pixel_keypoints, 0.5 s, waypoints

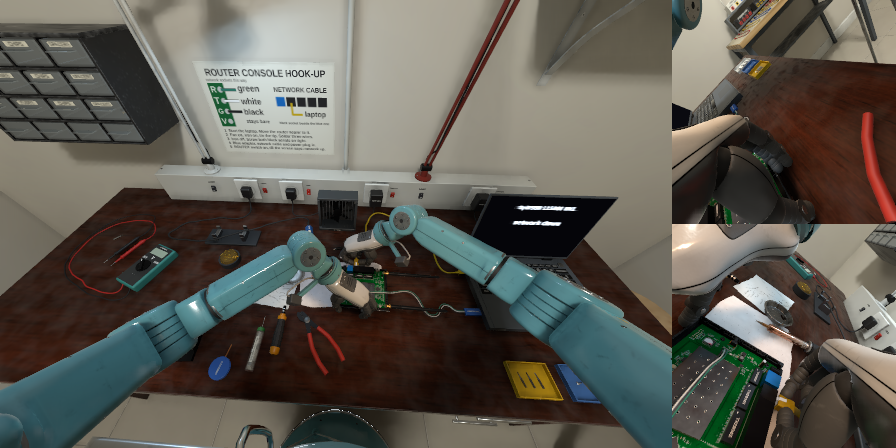R 58 119 654, -2 72 70, -97 -19 17, 0, tips 12 36 106, 18 58 108, 6 41 64. L 37 217 564, 0 70 72, -97 -17 16, 45, tips 18 -18 125, 21 -77 126, 6 -79 125. Base. Head 3 47. Camera 1325, 0 -69 -73

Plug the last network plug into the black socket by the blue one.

R522523494522565493515562495t508516491i504484489m500500500 L516587508499617510527626509t492502500i500500500m498502500 B500500500 E499500
